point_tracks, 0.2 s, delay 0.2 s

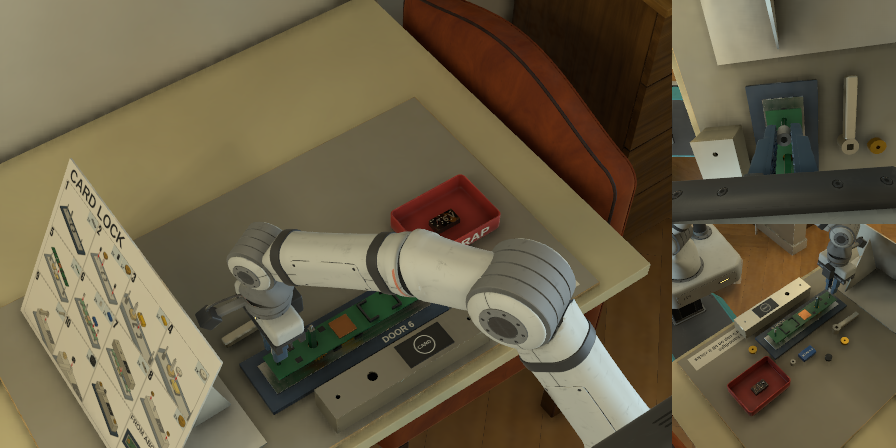R -87 178 1613, 4 61 79, -54 -65 53, 14. Camera 2261, -3 -61 -79
0: (267.2, 300.0, 1.518)
1: (280.6, 354.9, 1.604)
2: (268.4, 338.1, 1.622)

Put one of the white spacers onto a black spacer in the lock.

0: (268.1, 305.9, 1.529)
1: (280.4, 358.9, 1.616)
2: (270.0, 344.6, 1.632)
